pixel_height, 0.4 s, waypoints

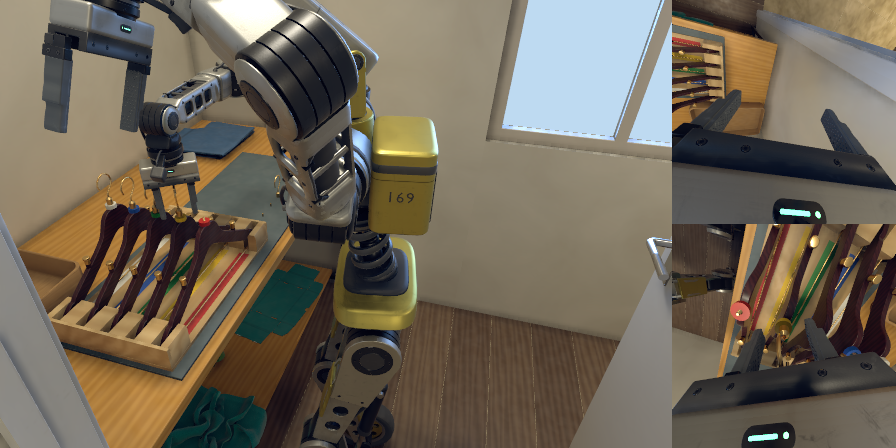R -342 553 878, 0 100 0, -94 0 -34, 55. L -276 208 523, -22 92 -33, -21 -37 -90, 110. Base. Camera 1166, 0 56 83, 100 0 0

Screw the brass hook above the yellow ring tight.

R178209613499388499500 L096120957 B500500500
